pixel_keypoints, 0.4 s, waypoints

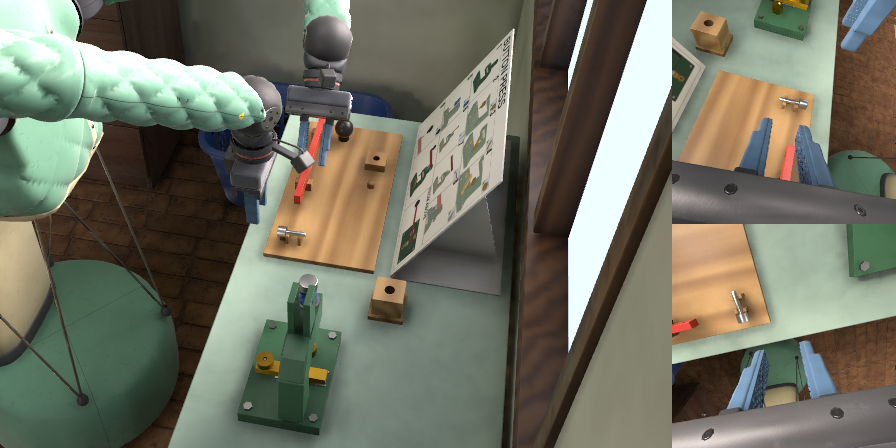R -130 -27 1375, -3 70 72, -19 70 -69, 34. L -42 -117 1486, -13 99 3, -99 -13 9, 26. Base. Camera 1122, 3 -69 -72

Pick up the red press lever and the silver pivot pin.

R441402567445463563438495565 L485271584464360579487365579 B500500500
